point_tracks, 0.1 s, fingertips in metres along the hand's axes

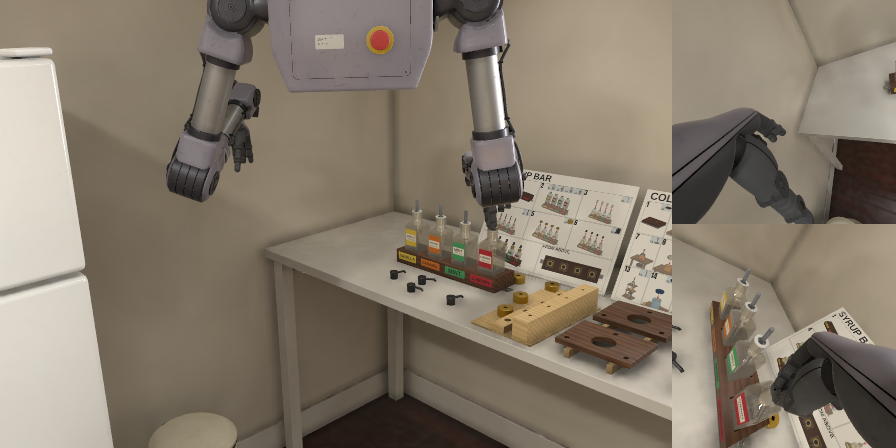R 415 -1 1773, 8 95 31, 8 -32 94, 3, tips 15 36 124, 21 51 124, 5 58 125, -12 42 56, -28 39 51. L -250 -162 1768, 4 96 29, -8 29 -95, 96, tips 15 12 123, 26 -105 124, 5 -106 125, -16 -106 122, -40 -102 103. Base. Camera 703, -4 -96 -29
0: (489.8, 179.3, 1.736)
1: (491.0, 224.1, 1.762)
2: (489.8, 221.4, 1.784)
3 thumb: (0.015, 0.036, 0.124)
4 index: (0.021, 0.051, 0.124)
5 middle: (0.005, 0.058, 0.125)
6 ring: (-0.012, 0.042, 0.056)
7 little: (-0.028, 0.039, 0.051)
10: (237.8, 116.9, 1.733)
11: (236.3, 166.6, 1.713)
12: (245.9, 157.7, 1.823)
13 thumb: (0.015, 0.012, 0.123)
14 index: (0.026, -0.105, 0.124)
15 middle: (0.005, -0.106, 0.125)
16 ring: (-0.016, -0.106, 0.122)
17 little: (-0.040, -0.102, 0.103)
base: (0.000, 0.000, 0.000)

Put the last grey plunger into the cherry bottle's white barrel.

0: (489.8, 179.2, 1.736)
1: (491.5, 225.3, 1.753)
2: (489.2, 220.1, 1.794)
3 thumb: (0.015, 0.026, 0.124)
4 index: (0.022, 0.067, 0.125)
5 middle: (0.005, 0.069, 0.125)
6 ring: (-0.012, 0.040, 0.061)
7 little: (-0.028, 0.038, 0.055)
10: (237.8, 116.8, 1.733)
11: (236.3, 166.6, 1.713)
12: (245.9, 157.7, 1.823)
